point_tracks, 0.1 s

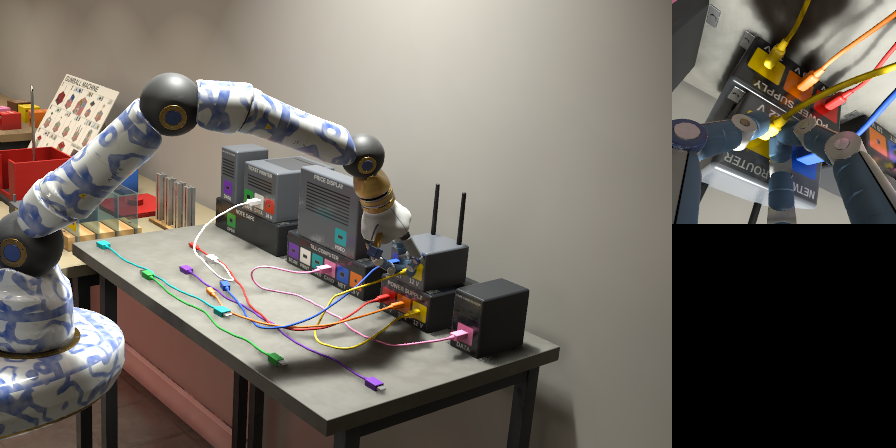R 119 79 1669, 30 77 57, -69 -23 68, 3, tips 0 -20 144, 1 1 144, -7 1 147. Base. Camera 653, 6 -96 -28
0: (382.7, 215.6, 1.601)
1: (405.4, 268.4, 1.661)
2: (395.9, 265.0, 1.676)
3: (0.000, -0.020, 0.144)
4: (0.001, 0.001, 0.144)
5: (-0.007, 0.001, 0.147)
base: (0.000, 0.000, 0.000)

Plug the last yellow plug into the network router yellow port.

0: (385.3, 215.1, 1.605)
1: (415.0, 270.4, 1.653)
2: (391.3, 261.9, 1.693)
3: (0.000, 0.006, 0.129)
4: (-0.031, -0.018, 0.110)
5: (0.032, -0.018, 0.108)
